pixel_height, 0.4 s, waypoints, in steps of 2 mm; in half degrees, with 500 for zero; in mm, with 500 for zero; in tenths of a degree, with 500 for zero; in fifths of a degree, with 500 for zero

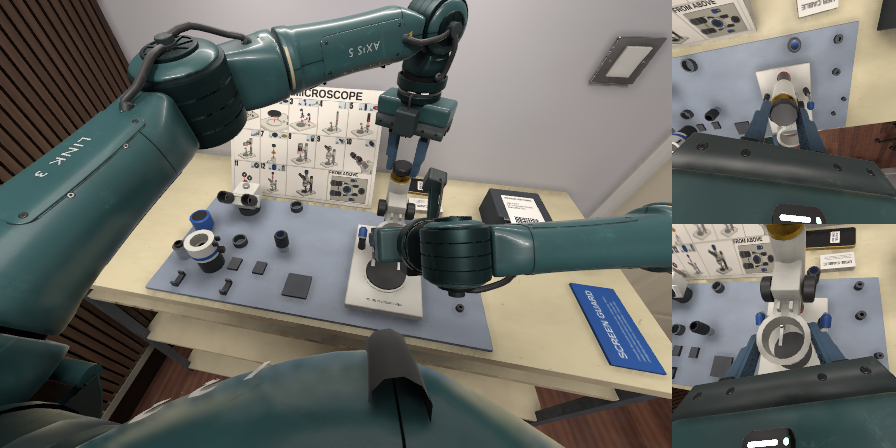R 104 348 303, -6 70 71, 100 0 8, 66. L 124 266 407, 0 100 0, 84 0 -55, 36. Base. Head 10 46. Camera 1344, 0 72 70, 100 0 0

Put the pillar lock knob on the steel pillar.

R393236498 L402165539500505500519 B500500500 E499500
